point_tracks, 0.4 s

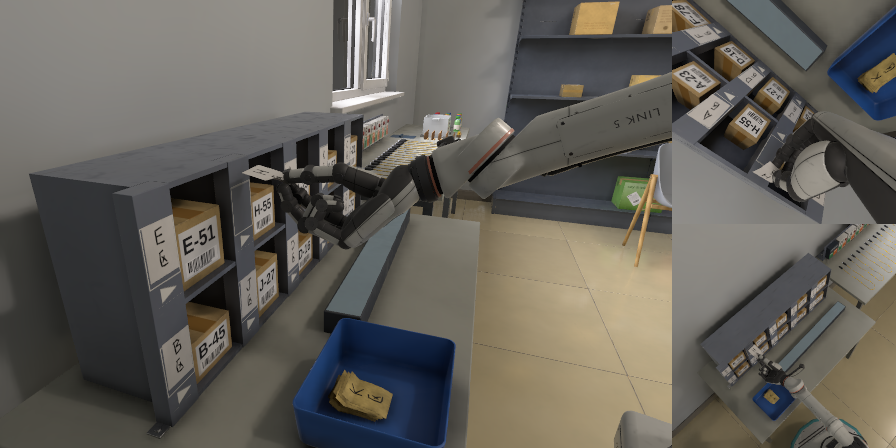R -67 -60 632, -93 -34 14, -26 88 40, 0, tips 21 55 176, 33 74 178, 9 74 177, -14 57 91, -30 55 83. Base. Camera 485, 1 -93 -36
0: (364.3, 209.8, 0.616)
1: (293.5, 178.4, 0.628)
2: (290.7, 190.2, 0.636)
3: (0.021, 0.055, 0.176)
4: (0.033, 0.074, 0.178)
5: (0.009, 0.074, 0.177)
6: (-0.014, 0.057, 0.091)
7: (-0.030, 0.055, 0.083)
base: (0.000, 0.000, 0.000)

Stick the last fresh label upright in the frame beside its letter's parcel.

0: (355.0, 226.2, 0.631)
1: (287.6, 191.6, 0.643)
2: (284.3, 202.8, 0.650)
3: (0.022, 0.056, 0.176)
4: (0.033, 0.074, 0.177)
5: (0.009, 0.073, 0.177)
6: (-0.014, 0.057, 0.092)
